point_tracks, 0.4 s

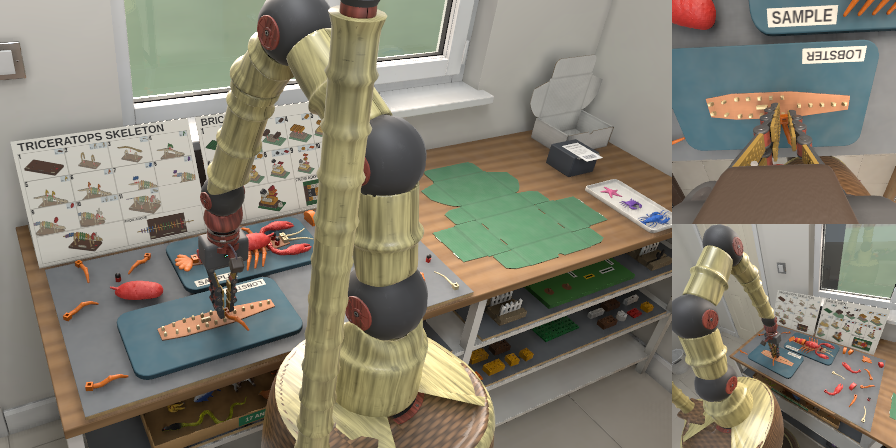R -240 172 1371, -9 82 56, 87 -21 44, 12. Base. Camera 1000, 9 -82 -56
0: (222.7, 258.9, 1.304)
1: (216.2, 305.1, 1.364)
2: (230.3, 301.2, 1.378)
base: (0.000, 0.000, 0.000)

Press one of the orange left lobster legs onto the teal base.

0: (221.6, 262.0, 1.305)
1: (217.8, 307.3, 1.368)
2: (226.6, 304.9, 1.377)
